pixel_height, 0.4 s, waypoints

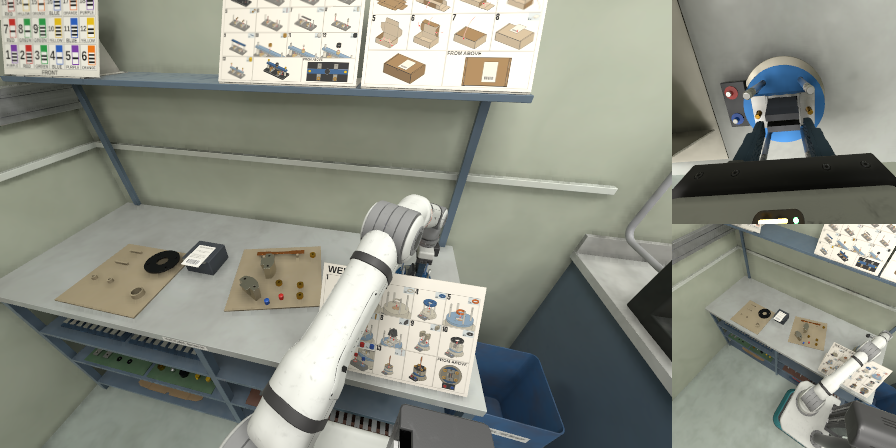R 293 670 659, -1 100 -1, 22 1 98, 51. Base. Head -77 36. Camera 780, 0 59 81, 100 0 0

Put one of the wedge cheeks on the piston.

R416253177500500498540 B500500500
